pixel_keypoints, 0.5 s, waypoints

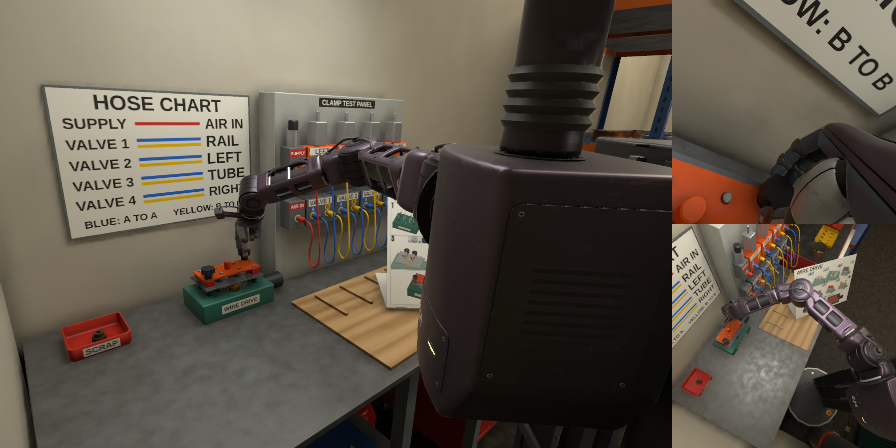R -241 70 990, -4 96 29, -37 -29 88, 25, tips 12 19 104, 20 56 105, 5 58 105, -8 34 54, -18 33 49. Base. Camera 497, 4 -95 -30

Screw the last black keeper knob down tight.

R406472500404541508411536493t501513497i499493498m500493498r500500497l500500497 B500500500
